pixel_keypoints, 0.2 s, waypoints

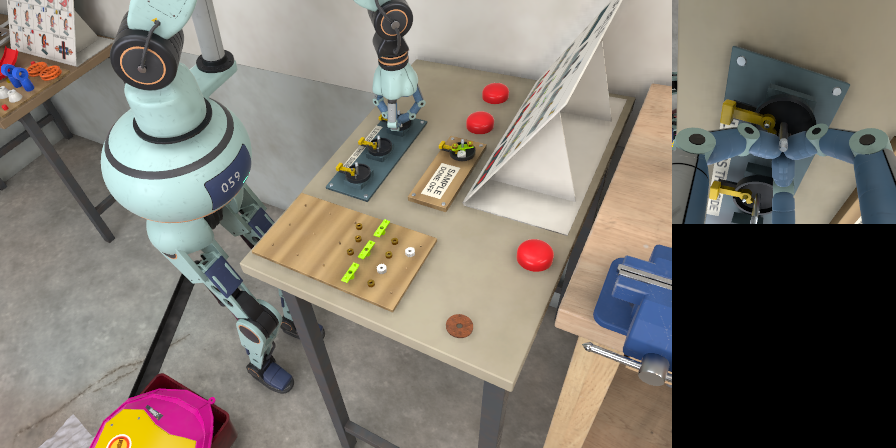R 135 -216 1175, 15 67 73, 70 44 -55, 2, tips 0 -10 130, 7 4 130, -7 4 130. Base. Camera 744, -16 -67 -72

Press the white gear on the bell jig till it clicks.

R556269491553337496568347486t500490503i510506503m490506503
